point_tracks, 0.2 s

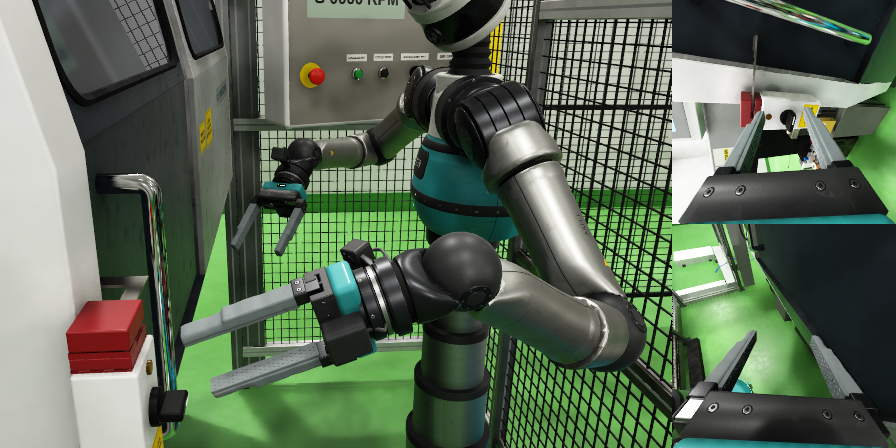R -140 39 1095, -33 77 -54, -91 -10 41, 80. L -107 116 523, -94 33 -3, 25 78 57, 56. Camera 1392, 1 -95 -31
0: (282.4, 194.6, 1.161)
1: (281.5, 247.8, 1.075)
2: (233.9, 241.4, 1.116)
10: (342.5, 311.9, 0.527)
11: (226.2, 386.3, 0.545)
12: (193.2, 327.5, 0.502)

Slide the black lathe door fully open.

0: (282.4, 194.5, 1.161)
1: (281.5, 247.7, 1.075)
2: (233.8, 241.3, 1.116)
10: (336.4, 282.3, 0.538)
11: (226.7, 356.7, 0.562)
12: (191.3, 308.5, 0.510)
